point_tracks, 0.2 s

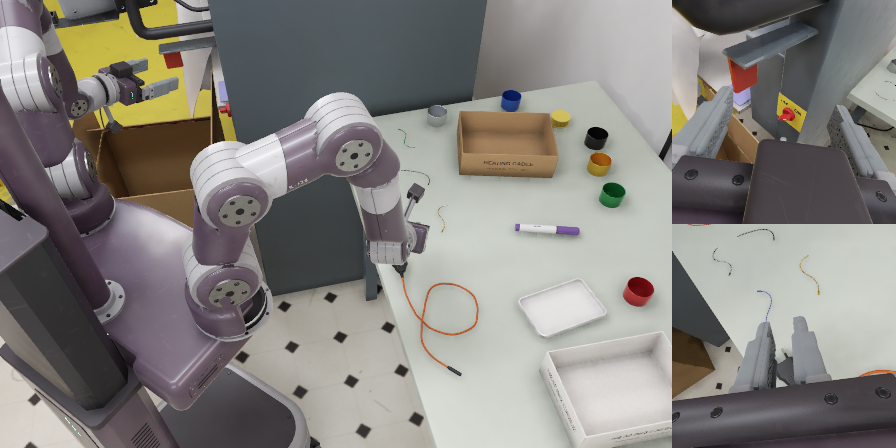R 147 8 1249, 26 -12 96, 95 21 -24, 20. L -404 -339 1404, 61 -40 69, 77 50 -39, 94. Base. Camera 1056, -4 -66 -75
0: (398.1, 235.2, 1.134)
1: (398.4, 224.7, 1.254)
2: (417.7, 229.0, 1.244)
10: (111.4, 86.6, 1.321)
11: (173.5, 83.8, 1.382)
12: (140.3, 63.3, 1.426)
base: (0.000, 0.000, 0.000)

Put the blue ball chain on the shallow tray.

0: (392.2, 229.8, 1.179)
1: (394.7, 216.9, 1.297)
2: (413.3, 221.1, 1.287)
10: (111.5, 86.6, 1.322)
11: (173.6, 83.8, 1.382)
12: (140.4, 63.3, 1.427)
